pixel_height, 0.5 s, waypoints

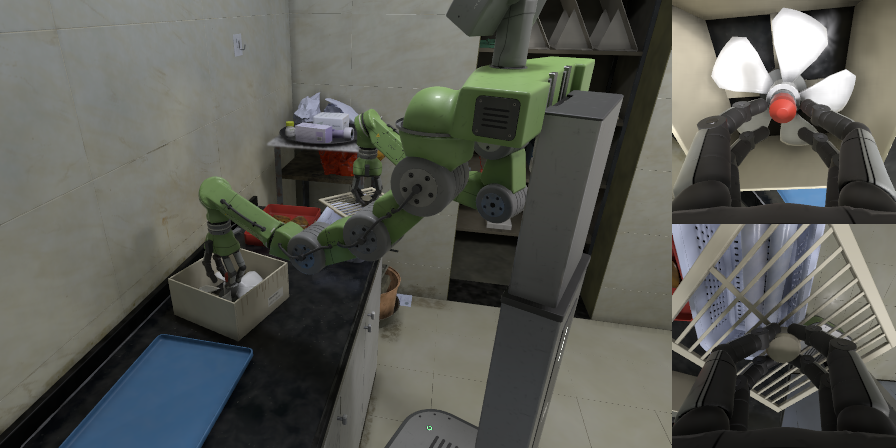R 102 592 1414, 0 100 0, 99 0 -10, 6, tips 20 -10 145, 18 12 145, -18 8 145, -18 -10 145. L -301 687 1082, 0 100 2, 82 1 -57, 36, tips 19 26 147, 18 -26 147, -18 -25 147, -18 25 146. Base. Camera 788, 0 43 90, 100 0 0

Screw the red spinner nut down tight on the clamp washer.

R366199196500500500494t495524486i505459469m505464471r506536476 L227278101500456500501t500500500i500500500m500501500r500500500 B500500500
